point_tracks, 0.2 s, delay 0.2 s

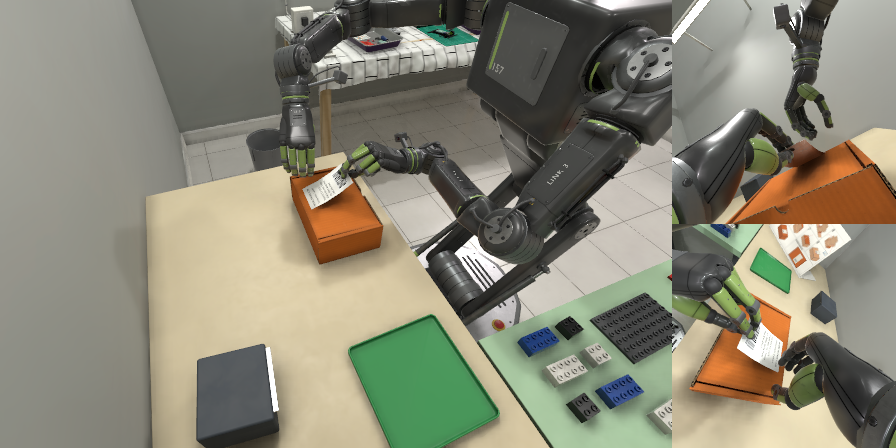R -69 -140 823, -1 65 76, 11 75 -65, 30, tips 14 24 124, 21 70 126, 4 69 125, -13 70 122, -28 73 109. L 22 -117 808, -84 53 13, 42 46 78, 0, tips 15 -41 123, 24 -51 126, 6 -52 125, -10 -42 56, -22 -41 51. Base. Camera 1415, 1 -69 -73
0: (303.2, 119.7, 0.732)
1: (305.5, 157.4, 0.839)
2: (306.7, 171.1, 0.807)
3: (0.014, 0.024, 0.124)
4: (0.021, 0.070, 0.126)
5: (0.004, 0.069, 0.125)
6: (-0.013, 0.070, 0.122)
7: (-0.028, 0.073, 0.109)
10: (388.9, 144.0, 0.792)
11: (346.3, 175.2, 0.816)
12: (342.9, 170.3, 0.800)
13: (0.015, -0.041, 0.123)
14: (0.024, -0.051, 0.126)
15: (0.006, -0.052, 0.125)
16: (-0.010, -0.042, 0.056)
17: (-0.022, -0.041, 0.051)
base: (0.000, 0.000, 0.000)

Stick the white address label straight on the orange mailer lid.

0: (315.8, 148.2, 0.722)
1: (316.6, 182.6, 0.829)
2: (318.1, 197.6, 0.797)
3: (0.015, 0.024, 0.124)
10: (390.7, 149.8, 0.805)
11: (348.7, 180.4, 0.829)
12: (345.4, 175.6, 0.813)
13: (0.017, -0.055, 0.118)
14: (0.021, -0.042, 0.122)
15: (0.006, -0.045, 0.121)
16: (-0.011, -0.042, 0.056)
17: (-0.021, -0.041, 0.052)
